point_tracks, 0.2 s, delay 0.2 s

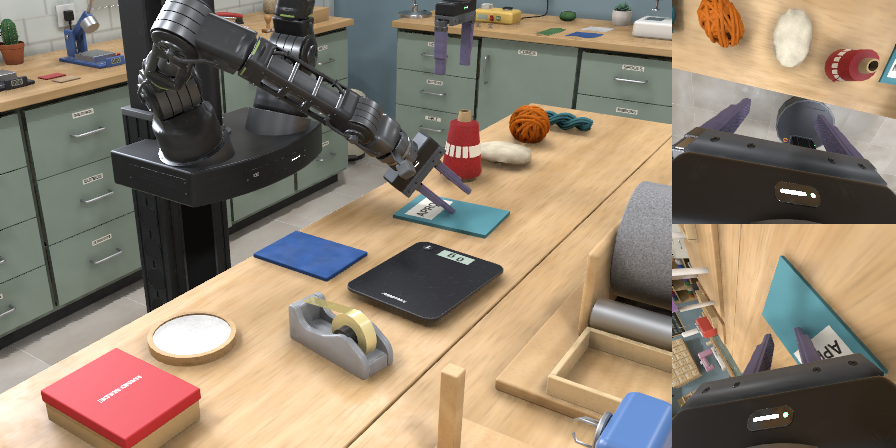R 231 -51 1465, 72 50 48, -62 78 11, 37. L 269 -367 1752, 1 91 41, -59 33 -74, 110. Camera 589, -1 -91 -41
0: (413.1, 163.0, 1.407)
1: (464.2, 185.0, 1.462)
2: (445.4, 208.2, 1.468)
10: (454.9, 10.0, 1.703)
11: (438.2, 68.7, 1.704)
12: (464.9, 58.6, 1.800)

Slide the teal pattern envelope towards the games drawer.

0: (370.6, 164.1, 1.411)
1: (422.8, 186.2, 1.467)
2: (403.6, 209.6, 1.473)
10: (454.8, 9.9, 1.703)
11: (438.3, 68.7, 1.704)
12: (465.0, 58.6, 1.800)
